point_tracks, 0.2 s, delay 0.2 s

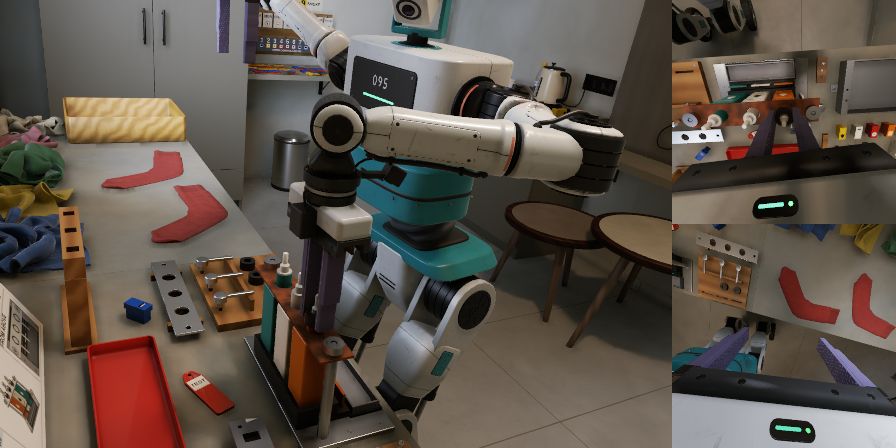R -217 -371 1213, -10 91 40, -54 -39 75, 128. L -25 119 750, -10 91 40, 50 39 -77, 31. Base. Camera 1362, 10 -91 -40
0: (236.5, -8.7, 1.165)
1: (249.2, 56.9, 1.158)
2: (221.2, 45.9, 1.268)
10: (325.0, 231.0, 0.703)
11: (325.6, 322.6, 0.731)
12: (307.4, 303.0, 0.770)
base: (0.000, 0.000, 0.000)

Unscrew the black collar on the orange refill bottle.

0: (236.2, -8.6, 1.165)
1: (248.9, 57.0, 1.158)
2: (221.0, 46.0, 1.268)
10: (324.0, 231.2, 0.701)
11: (322.9, 314.0, 0.748)
12: (308.0, 312.0, 0.749)
